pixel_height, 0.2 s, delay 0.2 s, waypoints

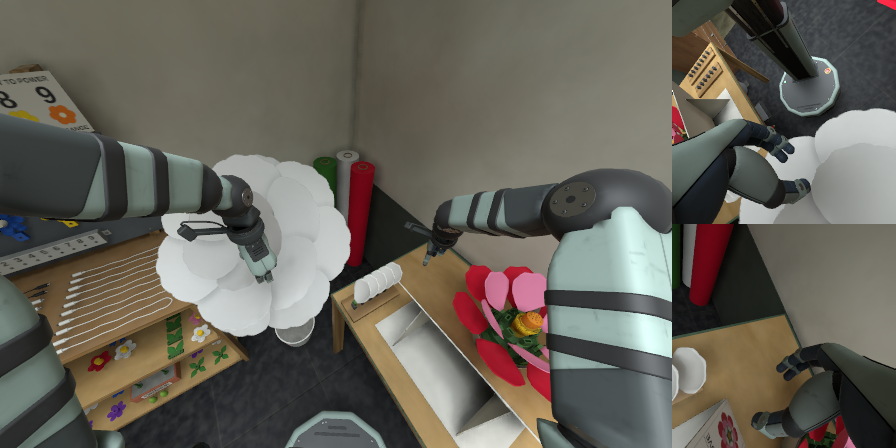R 291 568 420, -14 97 -18, 62 23 75, 50, tips 13 8 104, 20 70 105, 5 71 105, -8 34 56. L -181 429 291, -31 86 41, -57 -51 64, 31, tips 13 -18 104, 20 -61 106, 5 -61 105, -8 -34 55. Base. Camera 826, 0 71 71, 100 0 0

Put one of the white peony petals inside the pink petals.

R406255217497536505501t500499500i500500500m500501500r500500500 L255266397500500500501t500501500i500500500m500500500r500500500 B500500500
